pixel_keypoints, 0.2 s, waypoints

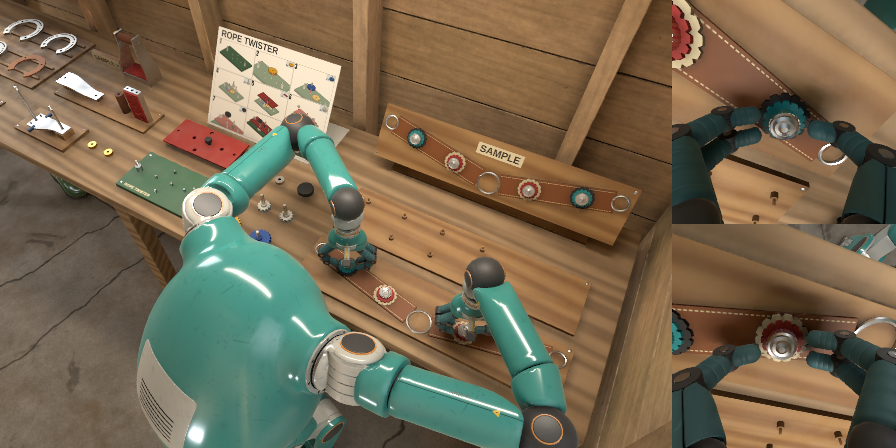R 290 240 1150, 3 61 79, -98 -13 13, 42, tips 0 -31 130, 12 29 131, -12 29 131. L 28 102 1265, 2 61 79, -100 -6 7, 42, tips 0 31 129, 12 -29 130, -12 -29 131. Base. Camera 1949, -3 -61 -80

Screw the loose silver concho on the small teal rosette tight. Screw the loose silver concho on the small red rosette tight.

R636619500640650508612664491t500500500i500500500m500501500 L510516501498566492523552509t500500500i500500500m500500500 B500500500
